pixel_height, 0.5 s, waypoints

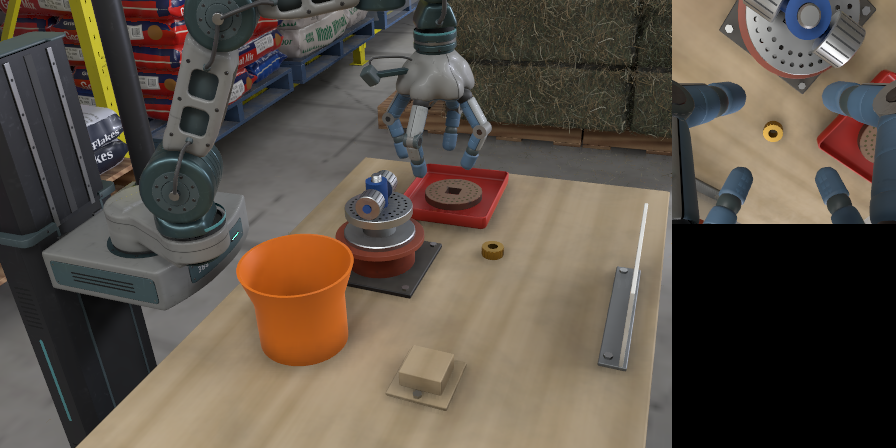R 118 414 948, -1 100 0, 53 0 85, 84, tips 0 -51 157, 52 0 158, 0 52 157, -52 0 157. Base. Camera 605, -4 48 87, 100 8 0

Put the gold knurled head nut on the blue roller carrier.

R491192115501432499499t500500500i500500500m500500500r500500500 B500500500
